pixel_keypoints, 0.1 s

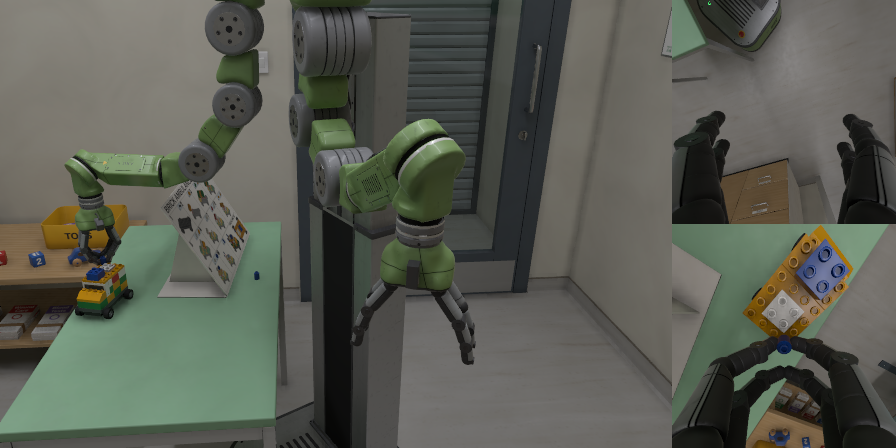R -635 89 1505, 0 92 40, -83 22 -51, 9, tips 19 -12 146, 18 13 146, -18 5 143, -18 -5 144. L 105 155 755, 0 92 39, 96 11 -26, 126, tips 18 74 147, 18 -74 147, -18 -74 147, -18 74 147. Base. Camera 1507, 0 -92 -40

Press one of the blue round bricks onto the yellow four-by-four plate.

R259489498271547499263549502t500516492i500477489m500485492r500515492 L580551500 B500500500
